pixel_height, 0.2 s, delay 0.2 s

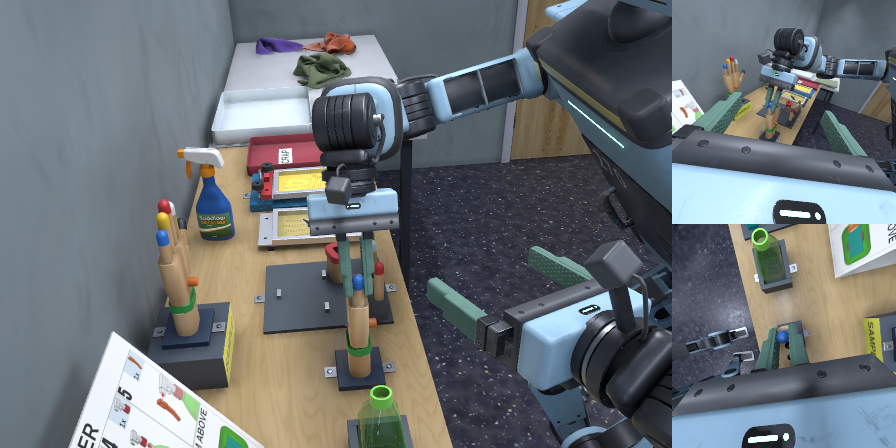R 7 464 618, 4 92 -38, -100 1 -8, 14. L 130 331 447, -47 8 88, 88 6 46, 110. Base. Camera 636, -2 51 86, 100 5 0

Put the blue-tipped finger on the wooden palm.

R357291162500500500520 L492276305 B500500500
